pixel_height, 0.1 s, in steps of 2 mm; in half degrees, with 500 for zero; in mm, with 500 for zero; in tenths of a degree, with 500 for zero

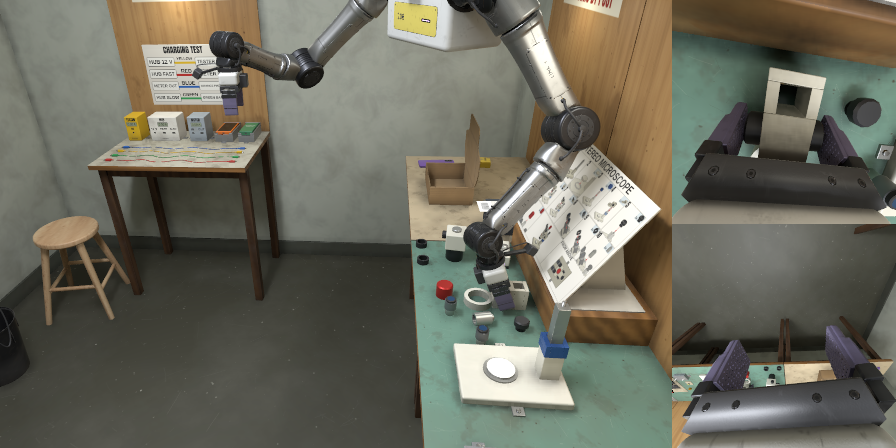R -314 384 1422, -1 100 -1, -3 1 100, 94. L 411 774 998, 40 91 -5, -14 0 -99, 82. Base. Camera 1587, -1 49 87, 100 3 0

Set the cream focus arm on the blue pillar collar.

L502292407500500500460 B500500500
